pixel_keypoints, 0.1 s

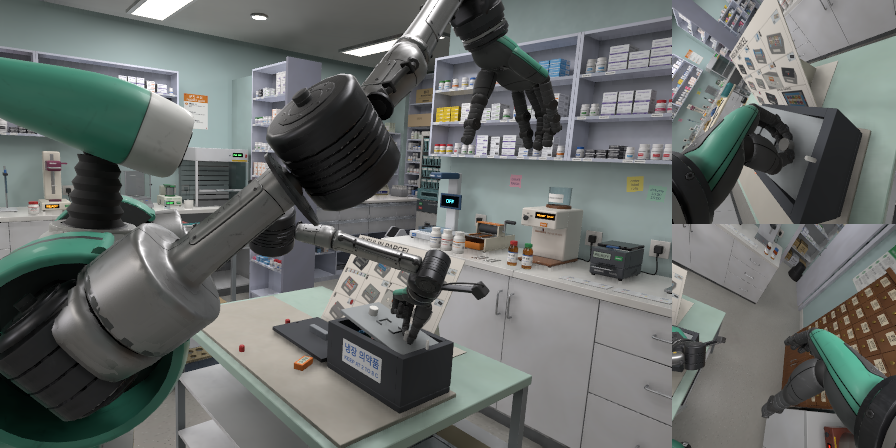R 238 -123 659, -5 99 15, 92 -1 38, 96, tips 15 -12 123, 21 106 124, 4 106 125, -13 107 122, -28 104 102. L 162 242 998, -19 94 29, -6 29 -96, 14, tips 15 -33 124, 24 -61 125, 6 -62 125, -10 -43 56, -22 -41 51. Base. Camera 523, 4 -99 -15

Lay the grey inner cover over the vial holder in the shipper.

R671242499631368499693375499 L581590513572670508572664495t502483494i498509497m500510496r500500500l501501501 B500500500
